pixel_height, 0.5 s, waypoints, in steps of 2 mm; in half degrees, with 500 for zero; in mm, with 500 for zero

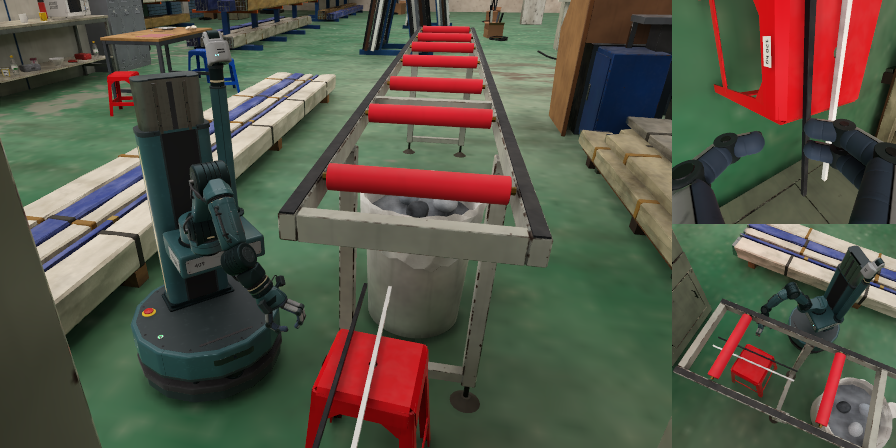R -110 788 966, 55 83 -12, 81 -56 -18, 28, tips 0 -21 108, 10 21 109, -10 21 109. Camera 1320, 0 45 89, 100 0 0

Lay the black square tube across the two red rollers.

R320339240504503535499t500500500i500500500m500500500
